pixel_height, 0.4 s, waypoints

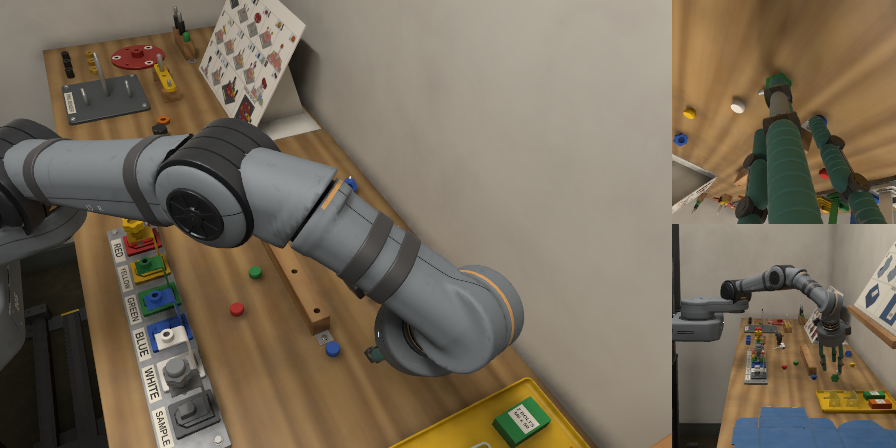R 102 594 396, -7 86 50, 13 50 -85, 51. Base. Camera 672, 3 69 73, 100 -4 0

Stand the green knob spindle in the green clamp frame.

R393341064500501499500 B500500500
